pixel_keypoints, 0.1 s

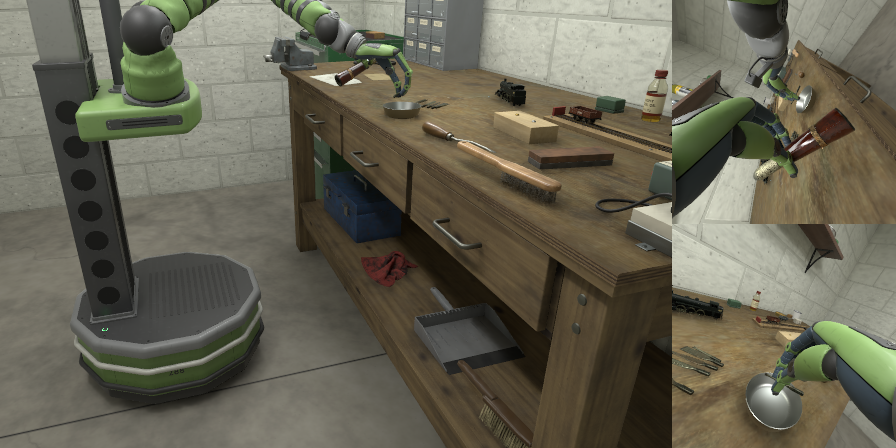R 173 -359 1424, 46 84 30, 76 -19 -62, 2, tips 16 32 147, 23 49 144, 6 49 144. L 86 -486 1606, 61 72 33, -34 -14 93, 23, tips 15 -24 147, 23 -62 144, 6 -62 144. Camera 1230, -1 -91 -41

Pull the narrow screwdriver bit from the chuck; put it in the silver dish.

R545247505561310503565308507t501505500i500497499m500498499 L503211500525261496529259504t501477499i498517493m499510495
